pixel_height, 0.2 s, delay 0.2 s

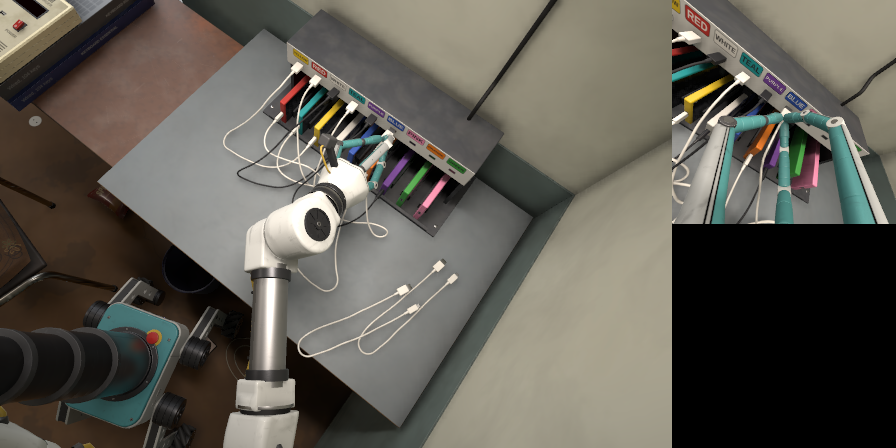R 145 688 389, 51 43 74, 85 -12 -51, 3, tips 0 -8 199, 5 2 198, -7 5 199. Base. Camera 841, 8 95 31, 100 -8 0

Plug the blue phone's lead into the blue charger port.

R382141151500500500497t500502500i497499499m505496498 B500500500
